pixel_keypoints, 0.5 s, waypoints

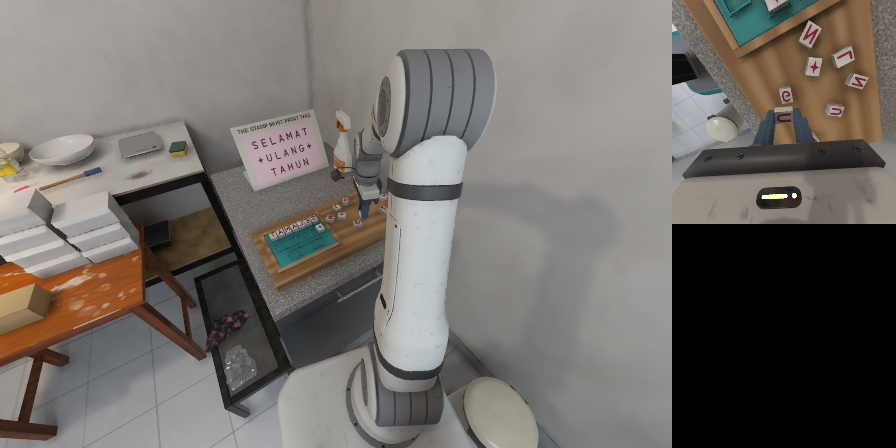R 86 -41 779, 1 69 72, -20 -71 68, 25. Base. Head -17 46. Camera 637, 0 -70 -72

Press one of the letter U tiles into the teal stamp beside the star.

R486444476489493490487487467 B500500500
